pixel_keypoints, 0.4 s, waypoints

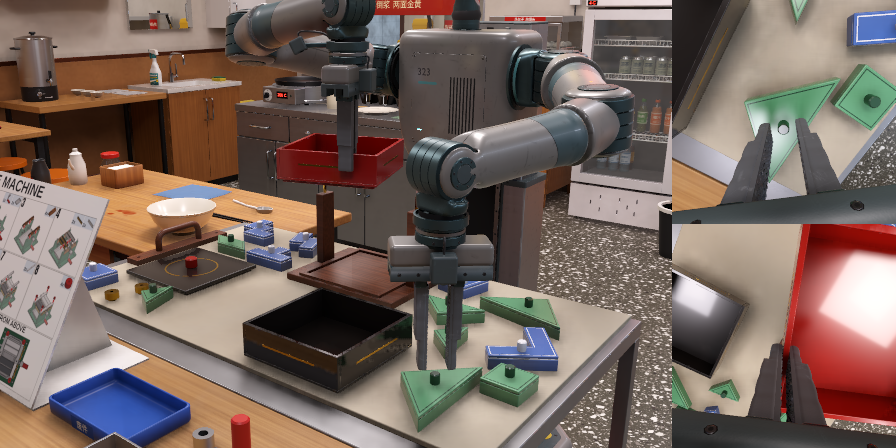R 19 -103 1219, 0 96 29, 33 -27 90, 6. L 133 179 956, 1 96 29, 100 -1 1, 27. Base. Camera 517, -1 -96 -29

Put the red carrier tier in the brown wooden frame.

R520357536516459539523456532 L601573500 B500500500
